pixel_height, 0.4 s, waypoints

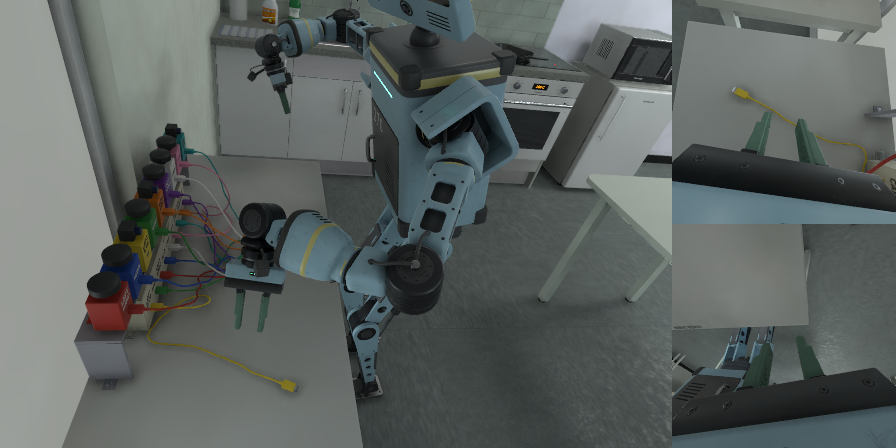R -96 591 1368, 37 90 -22, -11 28 96, 34. L -86 679 519, -4 84 -54, -100 -1 5, 34. Base. Camera 798, 8 62 78, 99 -13 0

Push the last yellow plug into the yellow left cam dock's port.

R286109206500500500500 L261336107503447500500 B500500500
